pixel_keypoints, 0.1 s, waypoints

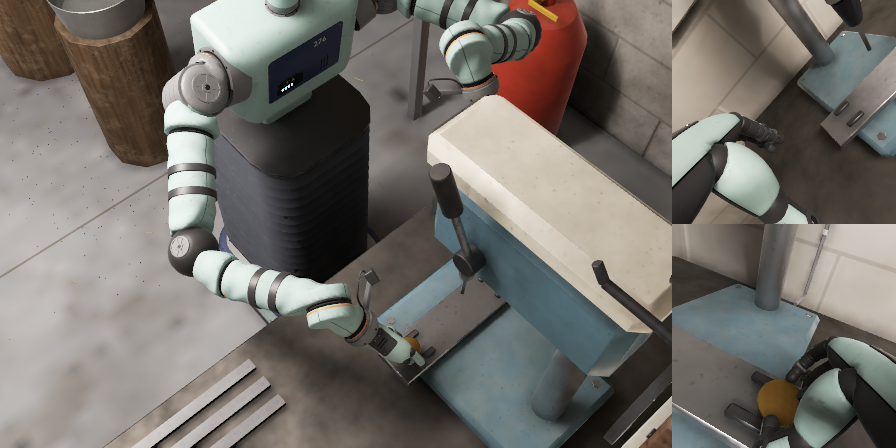R 131 219 1309, 40 19 89, 65 62 -43, 24, tips 14 14 91, 13 64 92, 5 37 57. L 277 -130 1341, 3 55 84, -64 -63 44, 81, tips 13 10 103, 18 -89 104, 3 -90 105. Camera 1292, -3 -55 -83

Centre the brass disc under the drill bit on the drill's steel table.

R579642517592641514607662516t500501500i500497499m500500501 L660325500631368500671417500
